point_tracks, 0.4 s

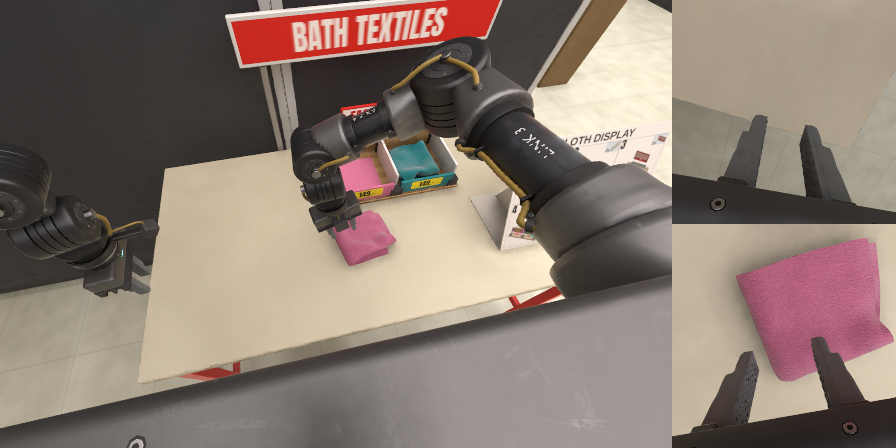R 18 14 735, 20 45 87, 92 -40 0, 46. L -393 114 573, 0 53 85, 31 81 -50, 30. Base. Head -12 58. Camera 719, 0 -53 -85
0: (332.4, 205.1, 0.630)
1: (330.2, 233.4, 0.735)
2: (353.5, 223.3, 0.735)
10: (100.2, 253.2, 0.472)
11: (141.1, 290.5, 0.561)
12: (142.0, 268.4, 0.586)
base: (0.000, 0.000, 0.000)
head: (-0.208, 1.014)

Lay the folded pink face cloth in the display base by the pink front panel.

0: (333.4, 210.0, 0.645)
1: (331.0, 237.4, 0.749)
2: (353.6, 226.8, 0.750)
10: (100.6, 253.0, 0.472)
11: (141.4, 290.4, 0.561)
12: (142.2, 268.3, 0.586)
